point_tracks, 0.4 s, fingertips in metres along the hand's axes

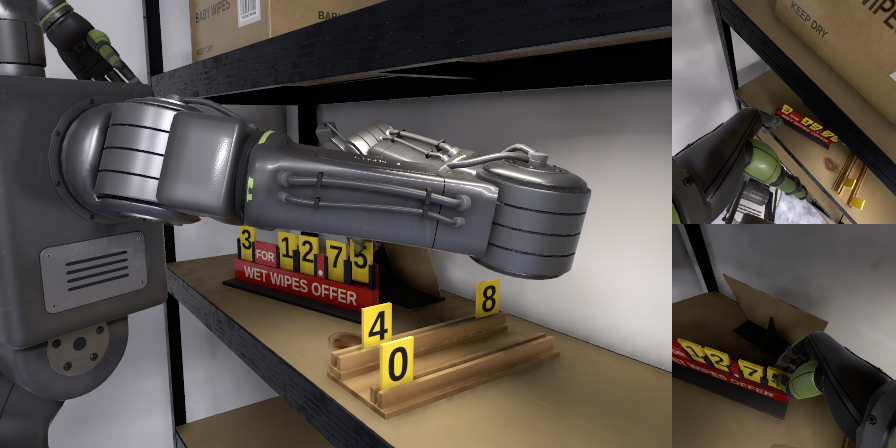R 45 35 893, -33 81 49, 66 -18 73, 0, tips 15 38 124, 24 53 125, 6 53 125, -10 42 56, -22 42 51. L -324 -224 862, 71 67 -21, -4 -26 -96, 96, tips 15 12 123, 21 -106 124, 4 -106 125, -13 -107 122, -28 -104 102. Base. Camera 318, -1 -98 -18
0: (389.6, 182.7, 0.834)
1: (358.3, 245.2, 0.886)
2: (365.8, 242.7, 0.900)
3 thumb: (0.015, 0.038, 0.124)
4 index: (0.024, 0.053, 0.125)
5 middle: (0.006, 0.053, 0.125)
6 ring: (-0.010, 0.042, 0.056)
7 little: (-0.022, 0.042, 0.051)
10: (85.9, 38.1, 0.886)
11: (116.8, 63.1, 0.806)
12: (146.0, 100.4, 0.917)
13 thumb: (0.015, 0.012, 0.123)
14 index: (0.021, -0.106, 0.124)
15 middle: (0.004, -0.106, 0.125)
16 ring: (-0.013, -0.107, 0.122)
17 little: (-0.028, -0.104, 0.102)
base: (0.000, 0.000, 0.000)

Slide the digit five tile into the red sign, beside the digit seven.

0: (389.9, 187.9, 0.836)
1: (358.7, 250.0, 0.887)
2: (366.2, 247.4, 0.902)
3 thumb: (0.017, 0.056, 0.117)
4 index: (0.021, 0.044, 0.121)
5 middle: (0.005, 0.044, 0.120)
6 ring: (-0.011, 0.042, 0.057)
10: (85.8, 38.1, 0.886)
11: (116.8, 63.2, 0.806)
12: (146.0, 100.3, 0.918)
